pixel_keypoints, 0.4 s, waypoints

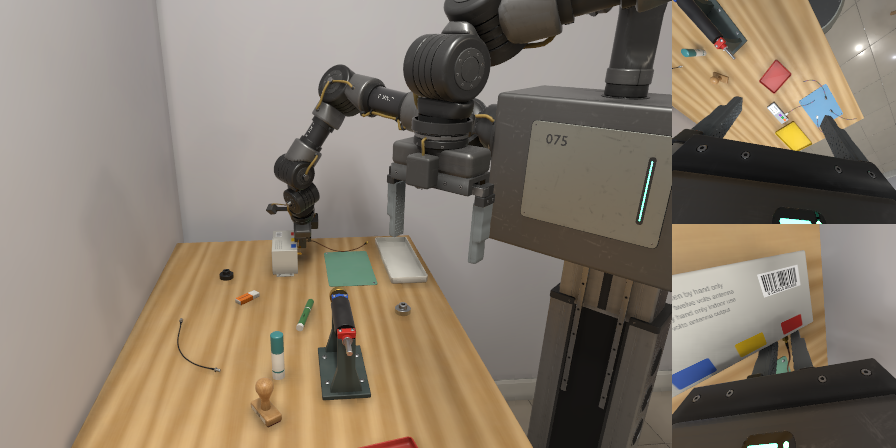R -99 49 1506, -4 59 81, -7 -81 58, 19. L 124 18 648, 0 93 36, 71 25 -66, 110. Base. Camera 635, 0 -93 -36

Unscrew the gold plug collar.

R465463543466525495466517510 L605380500644541500557500500 B500500500
